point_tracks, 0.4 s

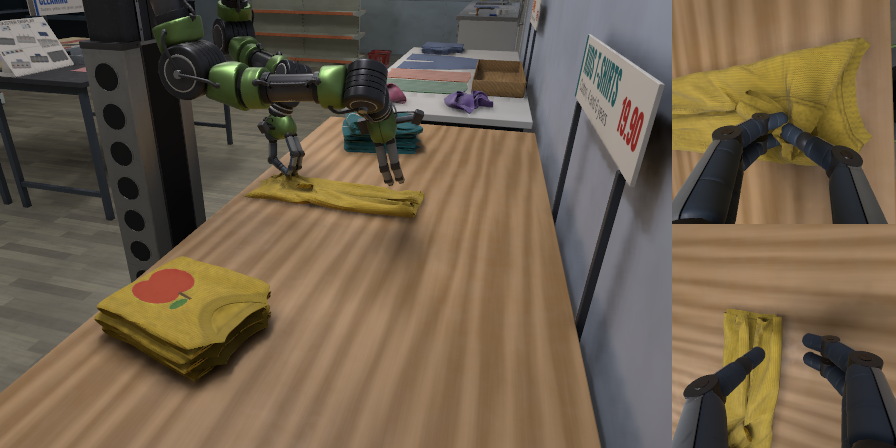R 125 -114 1063, 29 77 57, -10 61 -78, 41, tips 0 -30 145, 12 28 146, -12 29 147. L -122 -135 1283, 19 98 7, -82 12 55, 0, tips 0 5 140, 12 -5 144, -12 -5 144. Base. Camera 504, 0 -89 -45
0: (380.2, 119.7, 0.996)
1: (394.0, 162.2, 1.087)
2: (393.7, 177.4, 1.040)
3: (0.000, -0.030, 0.145)
4: (0.012, 0.028, 0.146)
5: (-0.012, 0.029, 0.147)
10: (278.3, 124.4, 1.274)
11: (284.5, 171.4, 1.288)
12: (290.5, 170.0, 1.277)
13: (0.000, 0.005, 0.140)
14: (0.012, -0.005, 0.144)
15: (-0.012, -0.005, 0.144)
base: (0.000, 0.000, 0.000)

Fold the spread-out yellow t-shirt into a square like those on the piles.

0: (380.2, 119.7, 0.995)
1: (394.0, 162.2, 1.087)
2: (393.7, 177.5, 1.039)
10: (279.3, 126.3, 1.283)
11: (285.6, 173.0, 1.296)
12: (291.5, 171.6, 1.285)
13: (0.000, -0.014, 0.129)
14: (0.012, 0.014, 0.133)
15: (-0.012, 0.014, 0.134)
